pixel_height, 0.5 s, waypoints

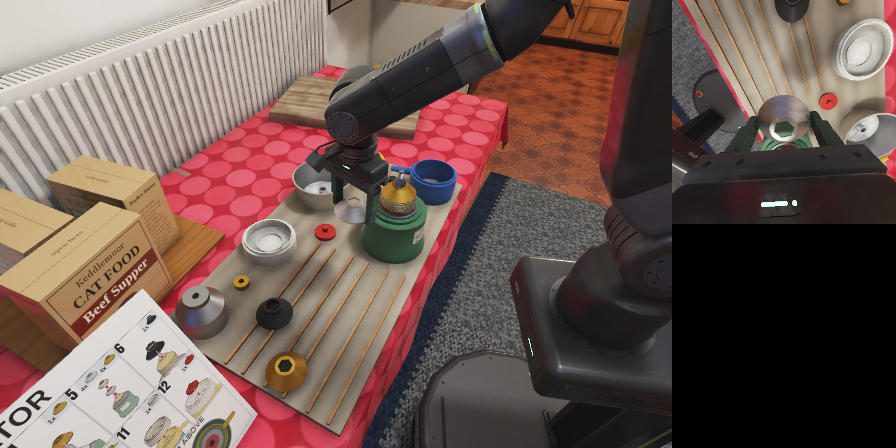R 34 478 546, 0 100 0, -71 0 70, 74. Base. Camera 687, 0 69 72, 100 0 0

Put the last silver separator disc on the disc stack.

R402162243500489500490 B500500500
